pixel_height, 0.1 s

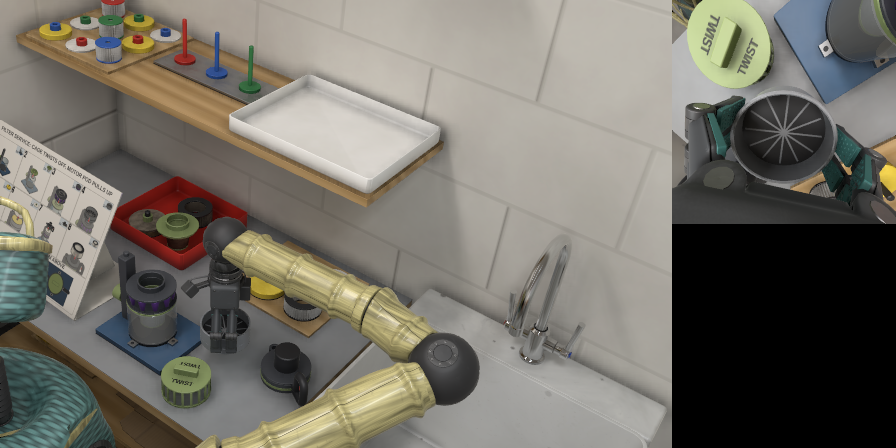R -113 1177 1239, 1 100 0, -6 0 100, 99. Base. Camera 1261, 6 58 81, 100 -10 0

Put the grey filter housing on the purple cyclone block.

R214308130500507500492 B500500500
